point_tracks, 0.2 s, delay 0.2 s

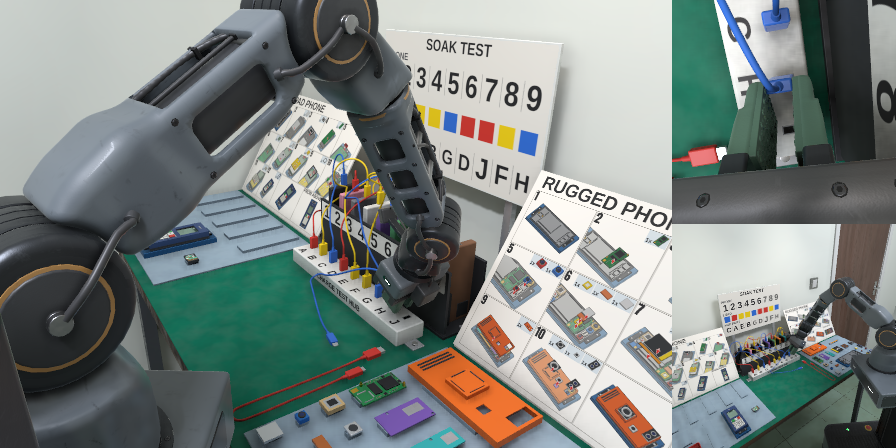R 100 119 861, -17 59 79, 84 -33 43, 15. Base. Camera 1307, 0 -92 -39
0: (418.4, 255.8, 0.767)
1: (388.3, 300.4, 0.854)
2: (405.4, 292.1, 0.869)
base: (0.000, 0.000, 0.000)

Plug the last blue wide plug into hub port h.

0: (417.9, 261.5, 0.770)
1: (391.4, 303.9, 0.860)
2: (401.1, 299.1, 0.868)
